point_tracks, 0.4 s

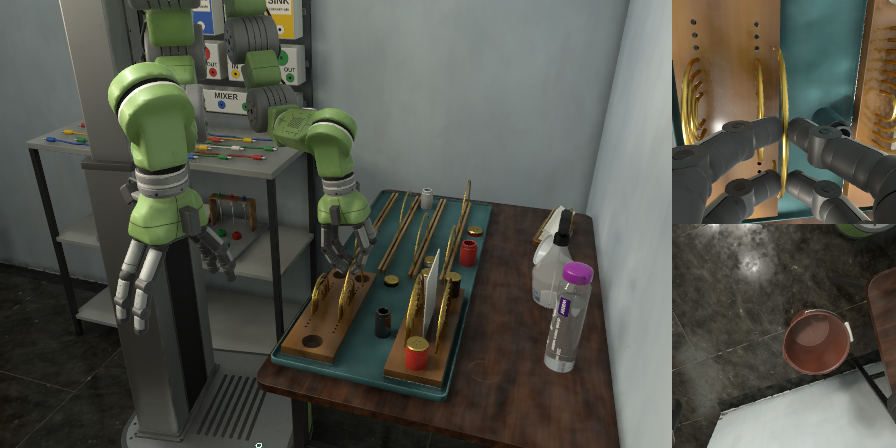R -207 90 766, 0 89 45, 61 -36 70, 126, tips 18 -74 147, 18 74 147, -18 74 147, -18 -74 147. L 30 74 1099, 15 90 40, 93 1 -36, 0, tips 18 8 146, 18 -8 147, -18 -8 147, -18 8 147. Base. Camera 698, -1 -89 -45
0: (166.6, 209.5, 0.711)
1: (131.6, 317.1, 0.715)
2: (220.4, 268.1, 0.817)
3: (0.018, -0.074, 0.147)
4: (0.018, 0.074, 0.147)
5: (-0.018, 0.074, 0.147)
6: (-0.018, -0.074, 0.147)
10: (341.6, 204.3, 1.051)
11: (355.8, 262.1, 1.095)
12: (345.9, 261.8, 1.103)
13: (0.018, 0.008, 0.146)
14: (0.018, -0.008, 0.147)
15: (-0.018, -0.008, 0.147)
16: (-0.018, 0.008, 0.147)
base: (0.000, 0.000, 0.000)

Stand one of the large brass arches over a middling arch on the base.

0: (166.6, 209.7, 0.711)
1: (131.6, 317.4, 0.715)
2: (220.4, 268.3, 0.817)
10: (341.8, 209.8, 1.057)
11: (356.0, 267.3, 1.101)
12: (346.0, 267.0, 1.108)
13: (0.018, 0.005, 0.145)
14: (0.018, -0.002, 0.145)
15: (-0.018, -0.003, 0.145)
16: (-0.018, 0.003, 0.145)
